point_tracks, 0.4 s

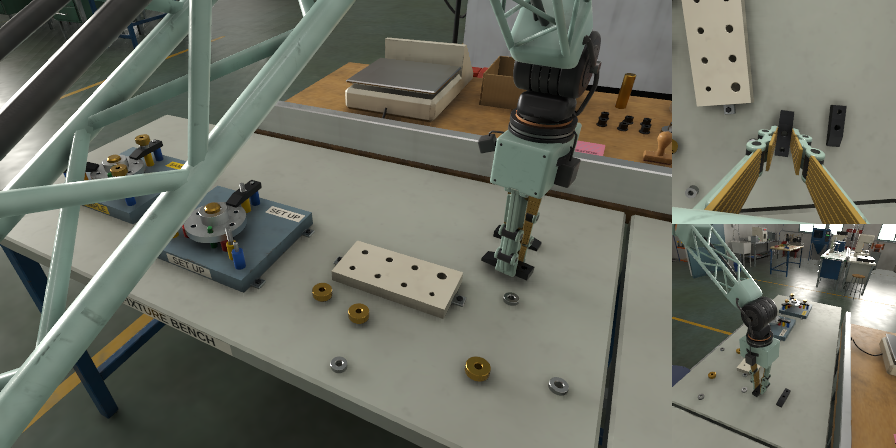R 309 57 820, 5 81 59, 66 -47 59, 25. Base. Camera 579, -5 -81 -58
0: (524.0, 198.1, 0.750)
1: (505.4, 262.2, 0.807)
2: (516.7, 249.1, 0.833)
base: (0.000, 0.000, 0.000)

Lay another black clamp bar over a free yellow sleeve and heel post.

0: (469.5, 175.6, 0.733)
1: (455.3, 241.0, 0.794)
2: (466.5, 231.7, 0.813)
